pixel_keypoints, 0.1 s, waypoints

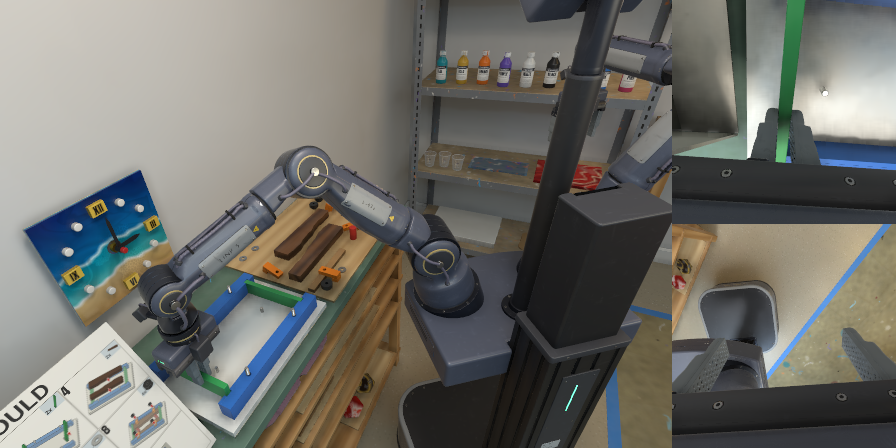R 660 -250 1096, 7 83 56, 98 -17 12, 110. L -262 293 763, 8 83 56, 46 -53 72, 11. Base. Camera 1591, -7 -83 -56

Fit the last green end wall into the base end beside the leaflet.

R745301501 L350666510370721502363733512 B500500500
